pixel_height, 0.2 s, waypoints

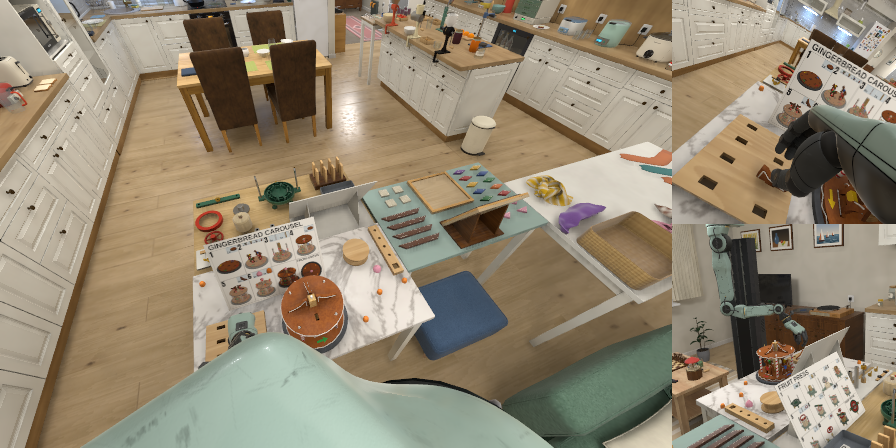R -321 915 260, -16 99 -5, -29 0 96, 25, tips 19 34 148, 31 78 150, 8 79 149, -13 48 80. Base. Head 54 50. Camera 1038, 0 77 64, 100 0 0

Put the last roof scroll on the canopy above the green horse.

R242340104500501501501t500500500r500500500 B500500500
